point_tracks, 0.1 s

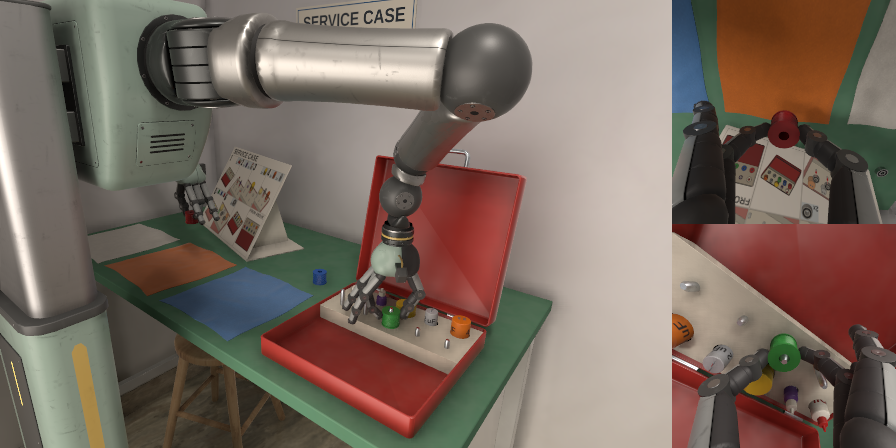R 109 172 824, -3 95 30, -100 -1 -6, 30, tips 0 -25 144, 23 79 145, 0 23 146, -23 86 141. L -406 -33 1169, -3 95 31, -78 -21 58, 27, tips 0 24 145, 23 -84 143, 0 -21 146, -23 -84 143. Base. Camera 481, 2 -95 -31
0: (394.9, 253.6, 0.788)
1: (402.9, 310.2, 0.826)
2: (377.6, 310.2, 0.823)
3: (0.000, -0.025, 0.144)
4: (0.023, 0.079, 0.145)
5: (0.000, 0.023, 0.146)
6: (-0.023, 0.086, 0.141)
10: (186.5, 168.9, 1.132)
11: (185.2, 209.7, 1.183)
12: (195.1, 213.0, 1.155)
13: (0.000, 0.024, 0.145)
14: (0.023, -0.084, 0.143)
15: (0.000, -0.021, 0.146)
16: (-0.023, -0.084, 0.143)
base: (0.000, 0.000, 0.000)

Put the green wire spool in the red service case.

0: (394.9, 253.5, 0.788)
1: (403.4, 310.2, 0.826)
2: (377.2, 310.2, 0.822)
3: (0.000, -0.027, 0.144)
5: (0.000, 0.024, 0.146)
6: (-0.023, 0.085, 0.143)
10: (186.4, 168.8, 1.132)
11: (186.6, 210.2, 1.178)
12: (193.5, 212.4, 1.159)
13: (0.000, 0.016, 0.143)
14: (0.023, -0.089, 0.140)
15: (0.000, -0.010, 0.143)
16: (-0.023, -0.089, 0.140)
